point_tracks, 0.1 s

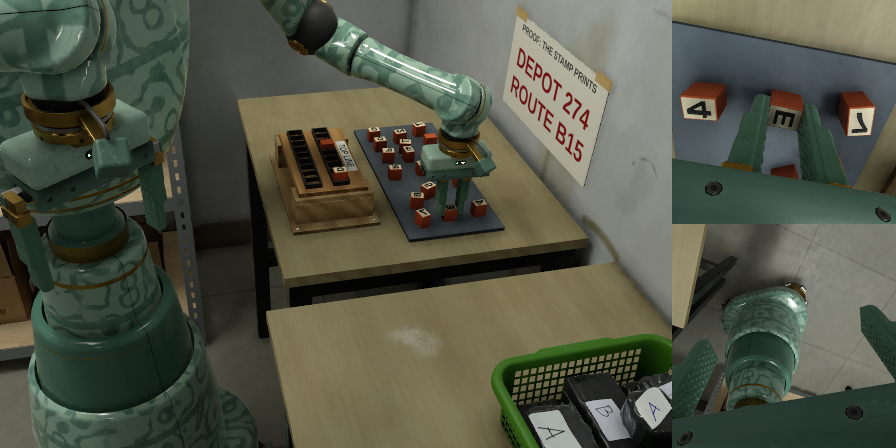R -214 18 654, -2 81 59, -66 44 -61, 110. L 205 -31 1288, -1 81 59, -98 10 -14, 23. Base. Camera 760, 2 -81 -59
0: (74.6, 126.3, 0.583)
1: (158.1, 212.4, 0.694)
2: (35.2, 277.3, 0.614)
10: (456.2, 147.7, 1.217)
11: (437.6, 206.9, 1.285)
12: (460.6, 204.6, 1.291)
base: (0.000, 0.000, 0.000)

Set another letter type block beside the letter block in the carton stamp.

0: (75.3, 126.2, 0.583)
1: (158.6, 212.3, 0.694)
2: (35.9, 277.1, 0.614)
10: (457.2, 138.9, 1.207)
11: (444.6, 198.5, 1.276)
12: (455.4, 197.4, 1.279)
